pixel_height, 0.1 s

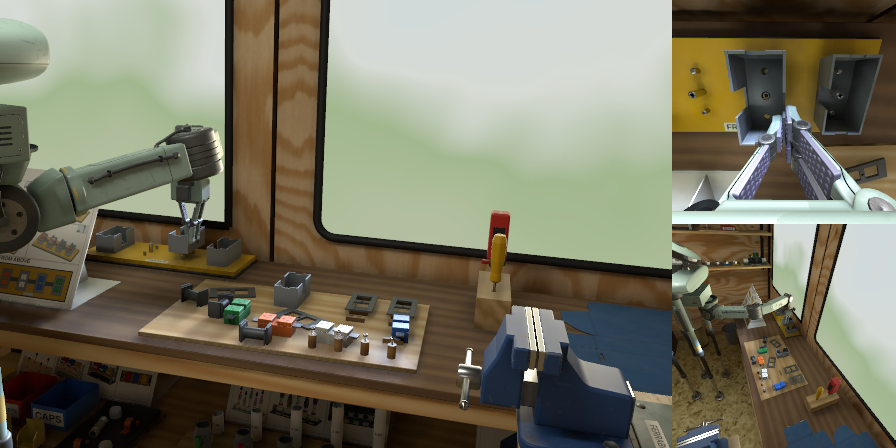R -351 441 1584, 0 100 0, 97 0 -24, 2. Base. Camera 529, 1 24 97, 100 -4 0

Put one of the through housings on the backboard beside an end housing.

R190239075500500500498 B500500500
